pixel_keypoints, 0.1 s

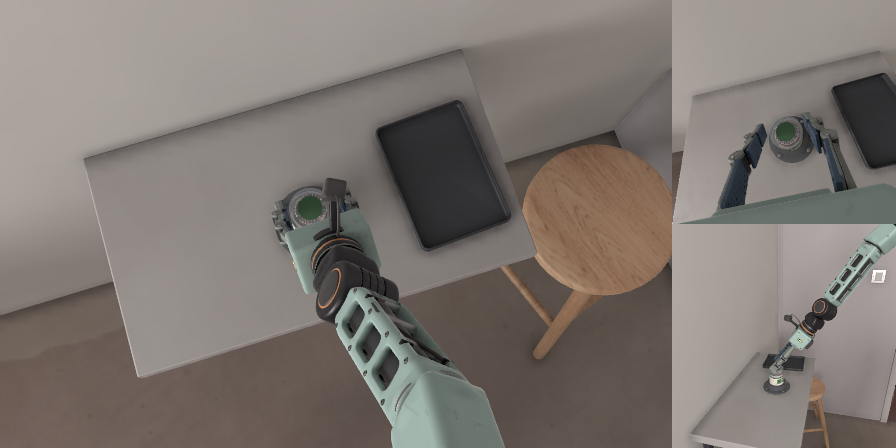R -34 -26 1150, -20 -37 91, 94 -33 7, 65. Camera 1226, 0 -24 -97

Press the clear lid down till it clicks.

R491521496444484496503453496
